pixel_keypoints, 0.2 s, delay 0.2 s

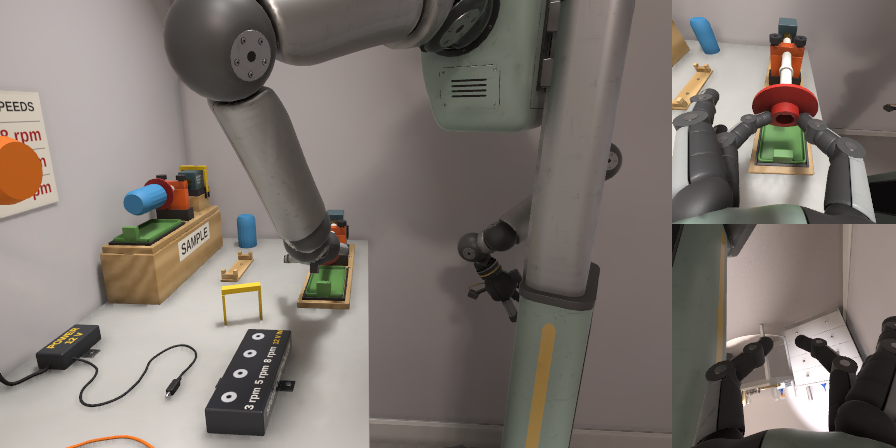R 493 246 1061, 60 80 2, 46 -37 81, 25, tips 0 -22 145, 23 102 129, 0 21 146, -23 101 131. L -30 58 902, 8 14 99, 100 2 -8, 27, tips 0 24 144, 23 -79 145, 0 -20 146, -23 -78 145. Base. Camera 1241, -1 -96 -27

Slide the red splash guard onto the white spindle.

R660585500687648497689632503t500500500i500499501m500501500r500502498 L480544517493550515479549514t500479492i500500500m500529487r500499500 B500500500
